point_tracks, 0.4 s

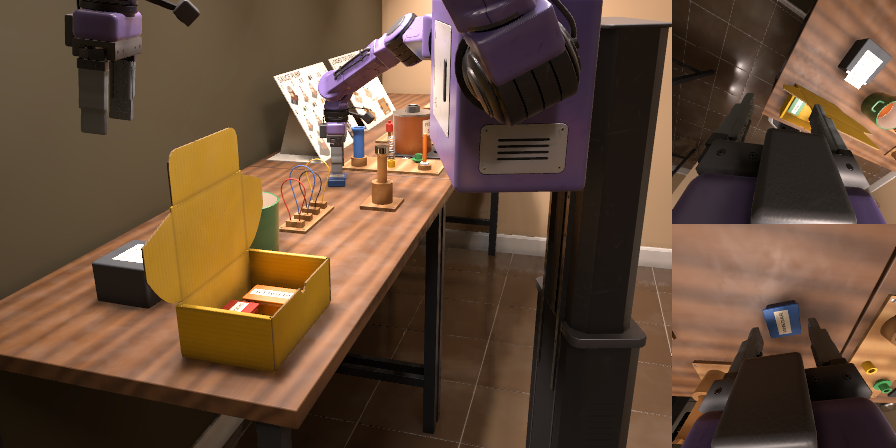R 5 -161 1832, 3 94 33, 7 -33 94, 66. L -275 -131 812, -12 94 33, 4 -33 94, 80. Base. Camera 508, -3 -94 -33
0: (335.7, 120.6, 1.792)
1: (335.9, 168.2, 1.792)
2: (337.9, 160.4, 1.872)
10: (108.1, 11.9, 0.772)
11: (121.4, 107.9, 0.860)
12: (91.9, 123.0, 0.765)
base: (0.000, 0.000, 0.000)

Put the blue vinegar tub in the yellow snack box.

0: (336.0, 133.6, 1.805)
1: (336.3, 180.6, 1.807)
2: (338.2, 172.9, 1.882)
10: (107.9, 11.8, 0.772)
11: (121.3, 107.9, 0.859)
12: (91.7, 122.9, 0.765)
